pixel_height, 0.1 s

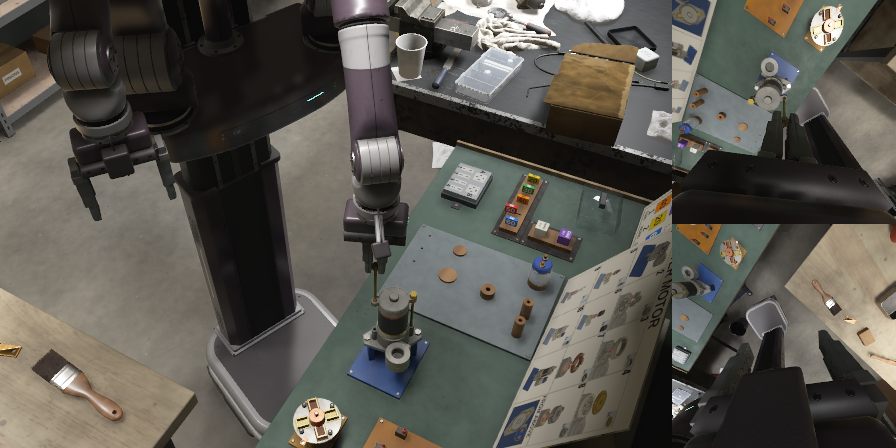R -308 645 665, 0 100 0, -93 0 -37, 94. L 34 842 701, 0 100 0, -99 0 14, 10. Base. Camera 1119, -3 73 68, 100 4 0

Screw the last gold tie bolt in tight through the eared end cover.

R132197473 L374263273500500500496 B500500500
